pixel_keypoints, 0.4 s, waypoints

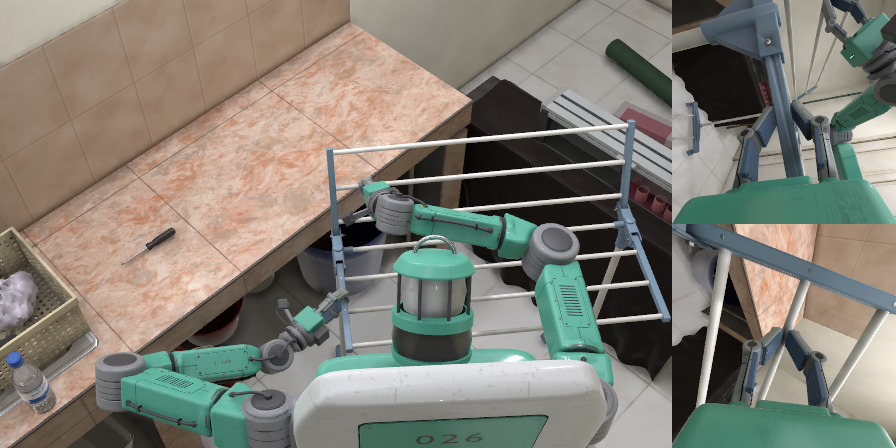R 68 -84 2032, -27 -30 92, -21 -91 -35, 7. L 16 169 1990, 70 -58 41, -5 -62 -78, 19. Base. Camera 1821, -4 -62 -79

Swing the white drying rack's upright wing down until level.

R540455520528449520524429520 L469656500506602502506613499 B500500500
